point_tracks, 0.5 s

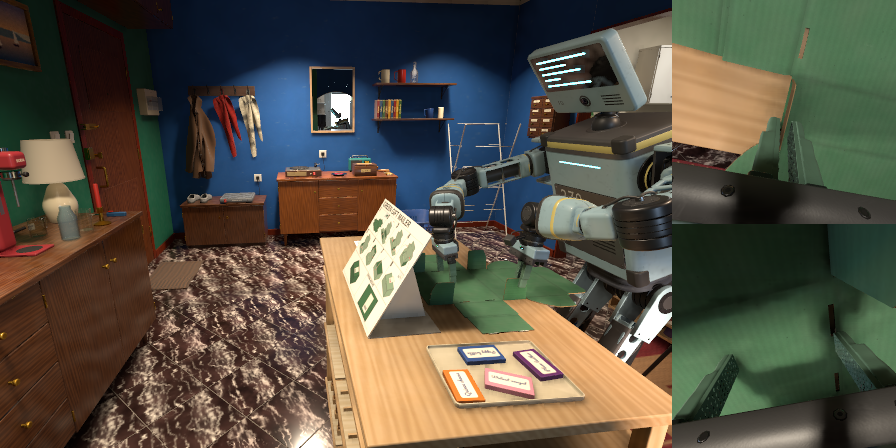R 382 170 1265, 17 94 29, -11 -27 96, 96. L 550 173 1094, -12 96 26, -12 -27 95, 10. Base. Camera 1351, -1 -96 -28
0: (442.7, 240.0, 1.231)
1: (452.5, 279.3, 1.210)
2: (439.1, 265.8, 1.321)
10: (529.6, 243.2, 1.063)
11: (516.3, 279.0, 1.108)
12: (522.3, 283.3, 1.080)
base: (0.000, 0.000, 0.000)

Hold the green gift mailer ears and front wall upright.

0: (442.1, 244.6, 1.237)
1: (452.4, 283.7, 1.215)
2: (439.0, 270.3, 1.326)
10: (528.9, 243.6, 1.063)
11: (516.4, 280.0, 1.104)
12: (520.5, 283.0, 1.084)
